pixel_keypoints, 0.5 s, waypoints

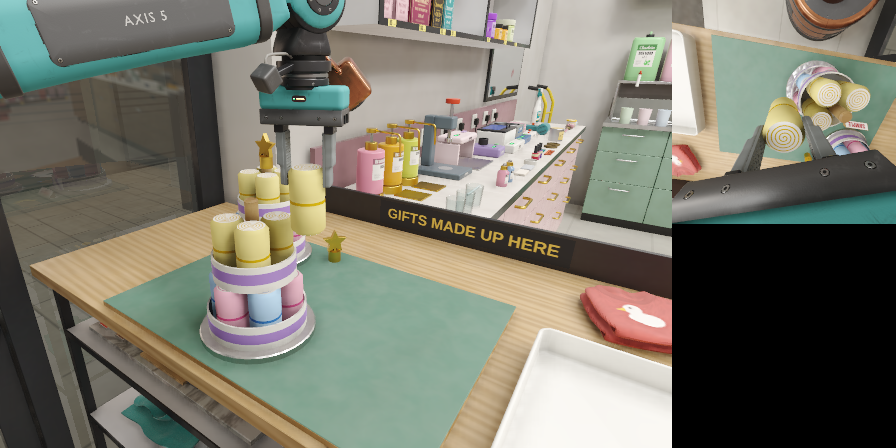R -41 -67 576, 0 93 36, -97 -8 21, 50. Camera 446, 1 -93 -36

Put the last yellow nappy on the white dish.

R415215582441345592398345561
